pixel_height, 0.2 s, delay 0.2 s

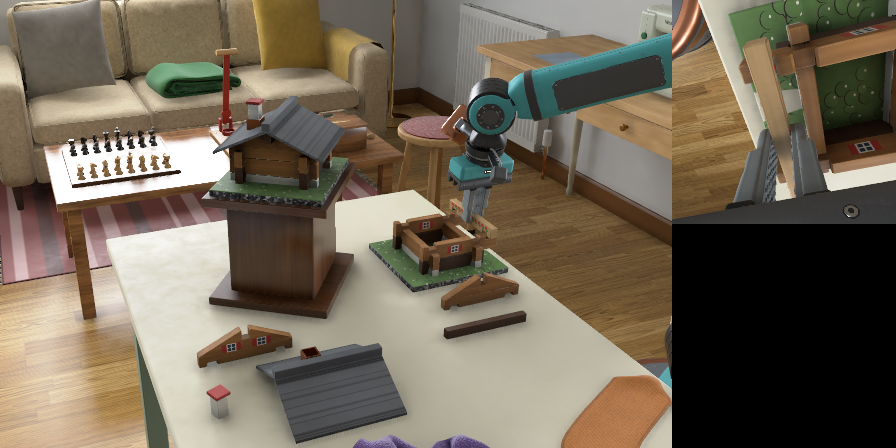R 262 628 1391, -5 99 13, -92 0 -39, 13. Base. Camera 713, 0 42 91, 100 0 0

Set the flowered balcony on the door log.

R471220072500500500487 B500500500
